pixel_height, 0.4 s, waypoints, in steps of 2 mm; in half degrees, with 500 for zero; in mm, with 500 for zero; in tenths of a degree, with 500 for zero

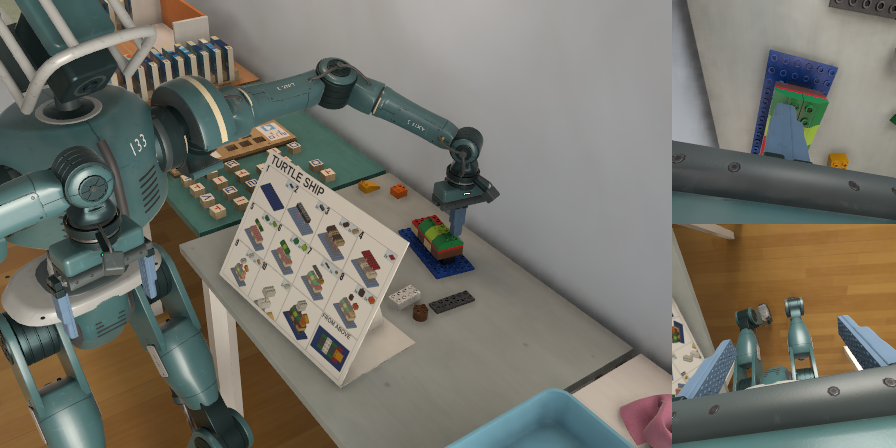R -301 683 784, 0 100 0, -73 0 -69, 110. L 274 949 1357, 0 100 -1, -92 -1 -39, 0. Base. Camera 1795, 1 57 82, 100 -1 0

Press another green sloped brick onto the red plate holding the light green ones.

R111306556500500500500 L452225429501501499522
